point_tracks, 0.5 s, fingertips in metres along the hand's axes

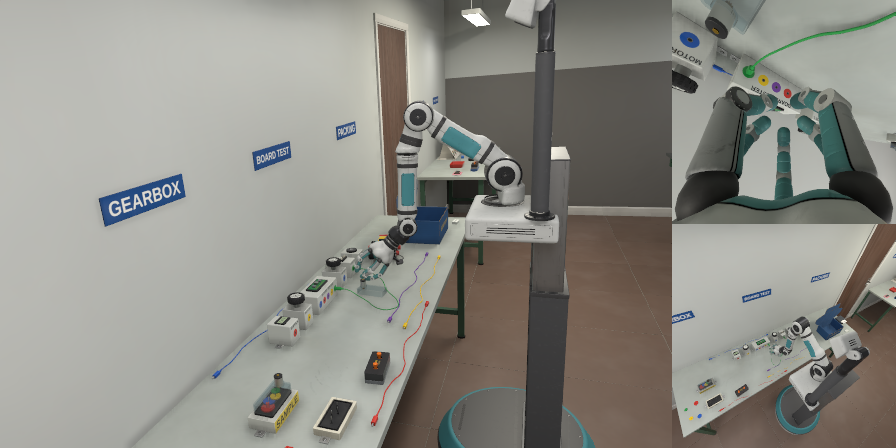R 105 188 1877, -65 72 25, -44 -9 -89, 36, tips 0 -26 146, 25 -9 147, 15 21 147, -16 21 147, -24 -8 147. Base. Camera 843, -8 -96 -28
0: (382.7, 249.5, 1.847)
1: (364.7, 271.2, 1.902)
2: (359.0, 271.2, 1.852)
3 thumb: (0.000, -0.026, 0.146)
4 index: (0.025, -0.009, 0.147)
5 middle: (0.015, 0.021, 0.147)
6 ring: (-0.016, 0.021, 0.147)
7 little: (-0.024, -0.008, 0.147)
base: (0.000, 0.000, 0.000)

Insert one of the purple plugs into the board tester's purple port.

0: (388.3, 247.4, 1.852)
1: (371.4, 273.6, 1.874)
2: (370.2, 272.9, 1.819)
3 thumb: (0.000, -0.027, 0.147)
4 index: (0.025, -0.008, 0.147)
